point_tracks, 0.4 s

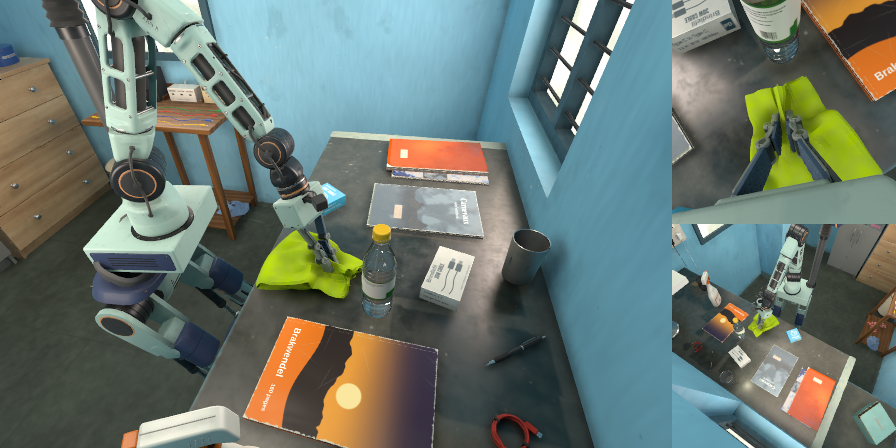R -17 86 795, 37 83 42, -55 55 -63, 8. Base. Camera 614, -3 -76 -64
0: (306.6, 216.5, 0.745)
1: (331.2, 257.0, 0.804)
2: (324.2, 264.8, 0.786)
base: (0.000, 0.000, 0.000)

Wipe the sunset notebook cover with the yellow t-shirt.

0: (306.2, 218.0, 0.749)
1: (336.0, 252.3, 0.822)
2: (317.7, 272.6, 0.775)
